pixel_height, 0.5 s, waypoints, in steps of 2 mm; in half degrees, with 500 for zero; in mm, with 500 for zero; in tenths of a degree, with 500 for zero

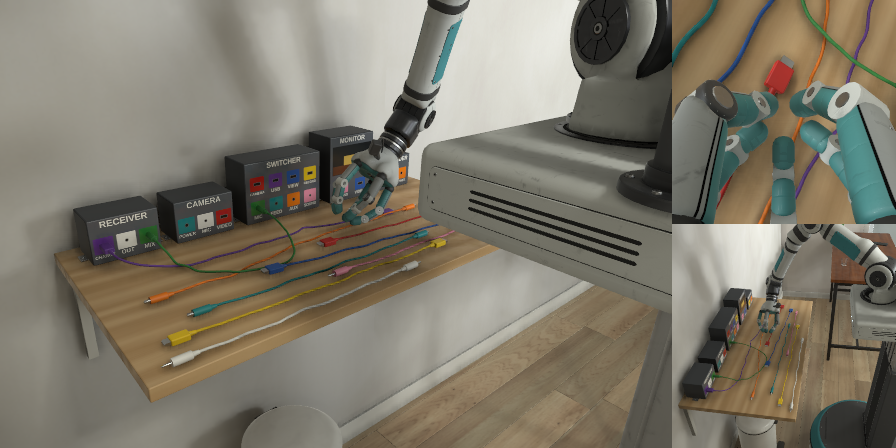R 26 363 954, -55 74 -40, -36 22 91, 26, tips 0 -21 146, 20 -7 146, 13 17 146, -13 17 147, -20 -7 147. Base. Camera 1336, 0 38 93, 100 -1 0

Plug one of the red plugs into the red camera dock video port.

R333231472498497504501t500501500i500500500m499501500r500500500l500500500 B500500500
